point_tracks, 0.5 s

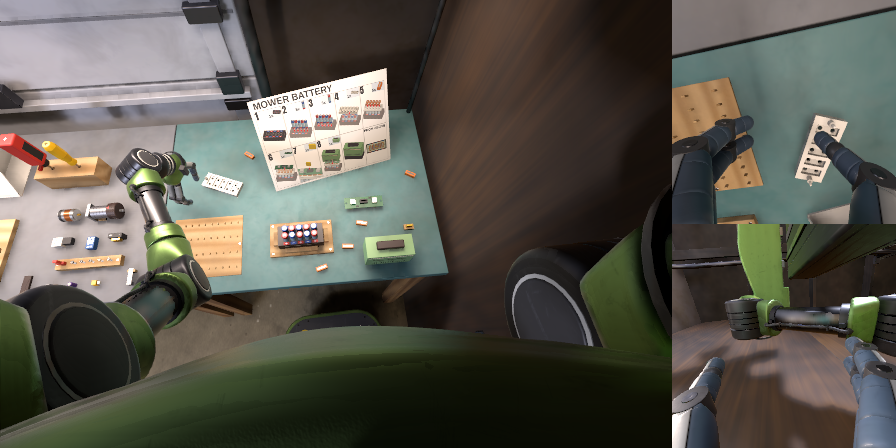R 229 248 459, 3 -25 -97, 9 97 -24, 126, tips 0 -75 146, 12 74 147, -12 74 147. L -460 -111 967, 0 38 92, 19 -91 38, 66, tips 0 42 146, 12 -41 147, -12 -41 147. Base. Head -7 68. Camera 1794, 0 -37 -93
0: (454.1, 370.3, 0.576)
1: (476.9, 336.6, 0.477)
2: (497.8, 443.2, 0.442)
3: (0.000, -0.075, 0.146)
4: (0.012, 0.074, 0.147)
5: (-0.012, 0.074, 0.147)
10: (170.9, 166.9, 0.856)
11: (194.6, 176.3, 0.983)
12: (184.7, 199.8, 0.950)
13: (0.000, 0.042, 0.146)
14: (0.012, -0.041, 0.147)
15: (-0.012, -0.041, 0.147)
base: (0.000, 0.000, 0.000)
head: (-0.120, 1.191)

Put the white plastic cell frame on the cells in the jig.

0: (454.9, 370.3, 0.576)
1: (478.0, 336.6, 0.478)
2: (499.0, 443.0, 0.442)
10: (171.5, 166.7, 0.855)
11: (195.0, 176.2, 0.982)
12: (185.1, 199.6, 0.950)
15: (-0.012, -0.041, 0.146)
base: (-0.001, -0.001, -0.125)
head: (-0.121, 1.189)
